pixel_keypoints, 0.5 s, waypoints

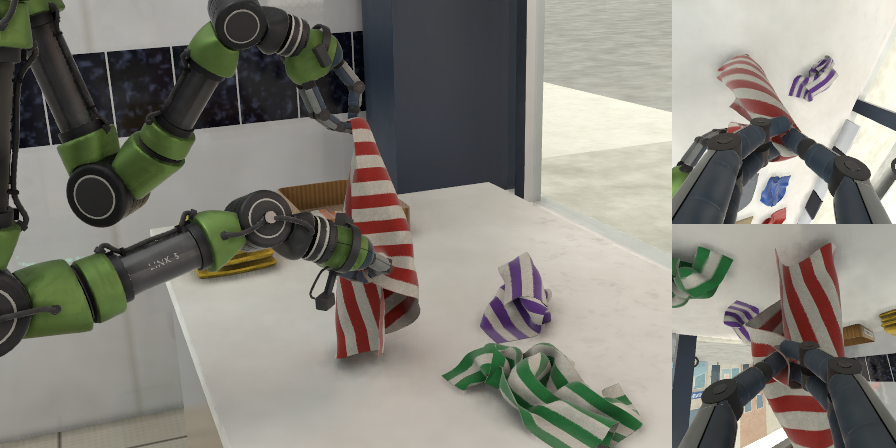R 48 67 1245, 38 29 88, -91 -8 41, 0, tips 0 -6 146, 12 5 147, -12 5 147. L 18 -155 1302, 46 79 41, 77 -58 27, 0, tips 0 7 145, 12 -3 147, -12 -3 147. Base. Camera 644, -5 -95 -30

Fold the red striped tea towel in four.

R500479491538540483524541483t500526484i500479489m500479489 L467270517509364516500375515t500475485i500519489m500521489 B500500500
